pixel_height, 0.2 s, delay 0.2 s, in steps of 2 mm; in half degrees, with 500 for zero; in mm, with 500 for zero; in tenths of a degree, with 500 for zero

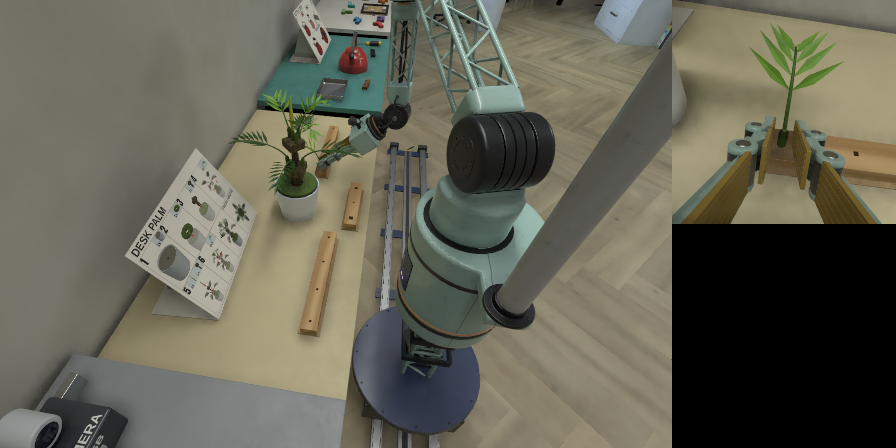R -32 794 1099, -74 66 11, 15 0 99, 23. Base. Camera 1583, 1 72 69, 100 -2 0

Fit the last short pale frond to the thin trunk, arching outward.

R322160393500500500477 B500500500
